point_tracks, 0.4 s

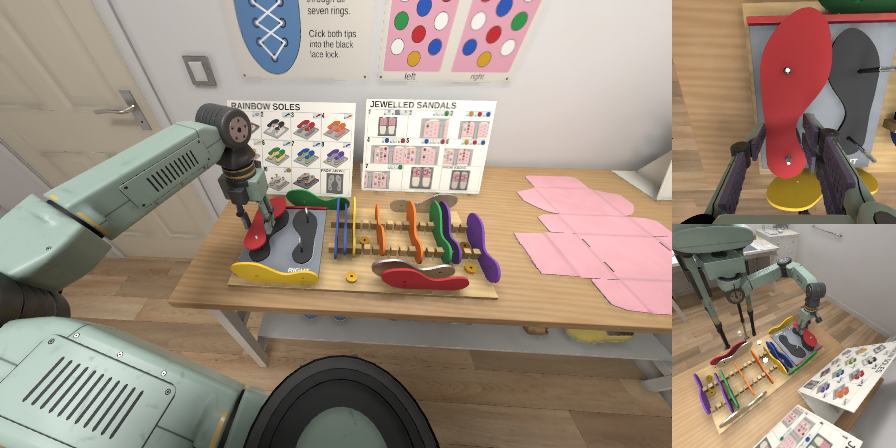R -200 -2 577, 0 71 71, 100 6 -6, 46. Base. Head 3 45. Camera 496, 0 -71 -71
0: (243.7, 183.3, 0.492)
1: (244.7, 221.4, 0.579)
2: (269.8, 222.8, 0.575)
base: (0.000, 0.000, 0.000)
head: (0.051, 0.785)

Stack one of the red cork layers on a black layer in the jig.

0: (244.8, 186.3, 0.498)
1: (247.2, 223.6, 0.584)
2: (268.7, 224.9, 0.581)
